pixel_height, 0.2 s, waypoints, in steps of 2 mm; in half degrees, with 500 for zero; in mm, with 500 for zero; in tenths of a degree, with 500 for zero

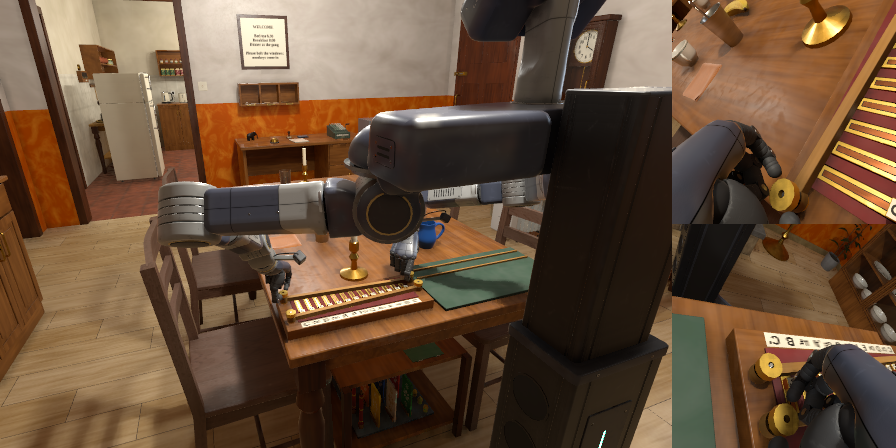R 210 565 1007, 0 100 0, -32 0 -95, 19, tips 16 23 106, 17 71 108, 6 44 74, -10 40 65, -22 39 59. L -156 565 906, 0 100 0, -22 0 -98, 19, tips 17 -23 106, 17 -71 108, 7 -44 74, -9 -40 66, -21 -39 59. Base. Camera 1375, -1 36 93, 100 1 0

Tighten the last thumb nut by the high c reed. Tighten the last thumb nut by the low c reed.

R408276405500486500493t501505500i501495500m500500500r500500500l500500500 L282295405501484499492t501495500i501506500m500500499r500500499l501500499 B500500500
